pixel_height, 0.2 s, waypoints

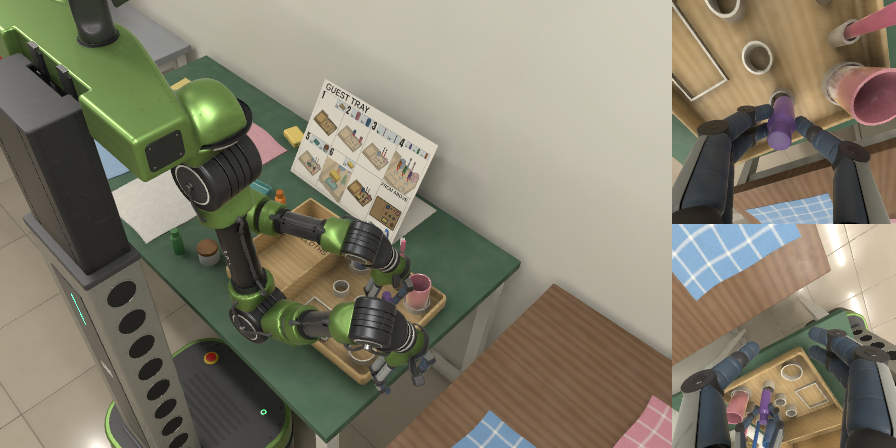R 132 1130 662, 0 100 0, -94 0 -33, 54, tips 0 -36 146, 12 35 146, -12 35 146. L 125 1216 918, 0 100 0, 97 0 25, 21, tips 0 19 145, 12 -20 146, -12 -19 146. Base. Camera 1312, 0 72 69, 100 0 0

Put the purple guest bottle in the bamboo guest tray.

Rt500500500i500500500m500500500 L386300094498500504485t500491498i500510497m500508497 B500500500
